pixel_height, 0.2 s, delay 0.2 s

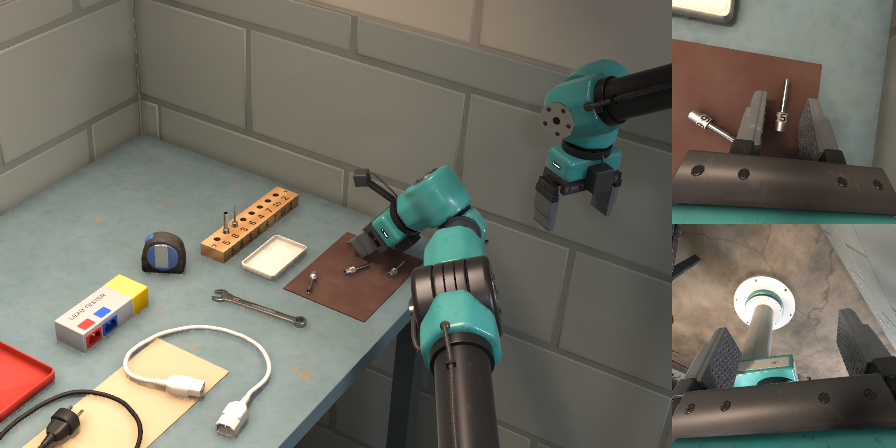R 384 798 1284, 0 100 0, 90 0 44, 94. L 100 1021 1515, -57 74 35, 53 1 85, 33. Camera 1047, 2 55 84, 100 -4 0

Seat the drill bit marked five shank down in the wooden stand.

R573209250 L366241024500500500467
